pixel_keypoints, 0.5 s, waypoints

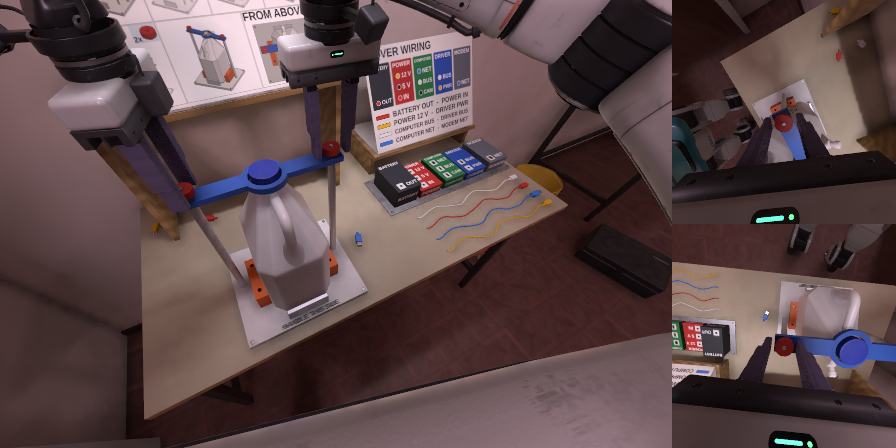R -8 -138 453, 0 62 78, -92 31 -25, 44. L -233 -51 383, 0 62 78, -15 -78 61, 44. Base. Head -11 52. Camera 613, 0 -62 -78

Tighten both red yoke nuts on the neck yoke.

R493276500499380497489389504 L296335501345442463347455539 B500500500
